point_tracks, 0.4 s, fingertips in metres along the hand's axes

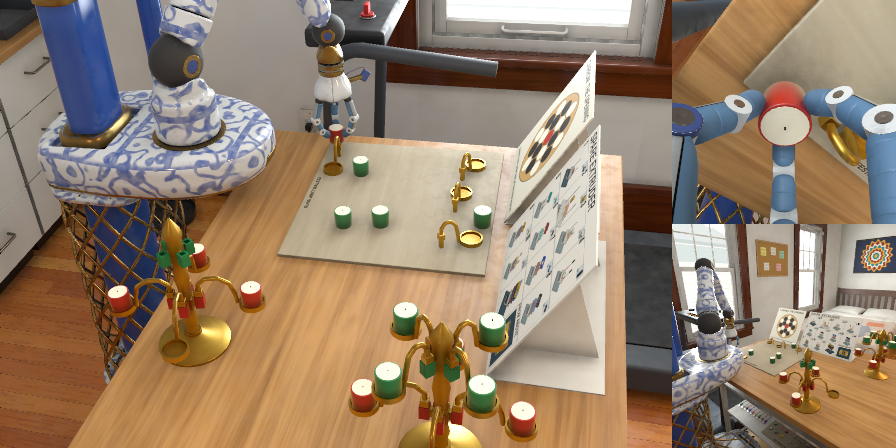R 0 -227 2021, 7 81 58, 2 58 -82, 32, tips 0 -23 147, 21 12 147, -21 12 146. Base. Camera 1050, -6 -81 -58
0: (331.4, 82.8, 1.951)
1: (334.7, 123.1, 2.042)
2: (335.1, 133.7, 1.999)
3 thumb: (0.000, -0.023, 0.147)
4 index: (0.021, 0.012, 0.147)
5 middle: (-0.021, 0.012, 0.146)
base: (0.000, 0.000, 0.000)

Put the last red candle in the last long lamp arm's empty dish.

0: (326.3, 58.8, 1.875)
1: (330.5, 103.2, 1.959)
2: (329.9, 110.7, 1.929)
3 thumb: (0.000, -0.014, 0.144)
4 index: (0.010, 0.005, 0.142)
5 middle: (-0.010, 0.006, 0.141)
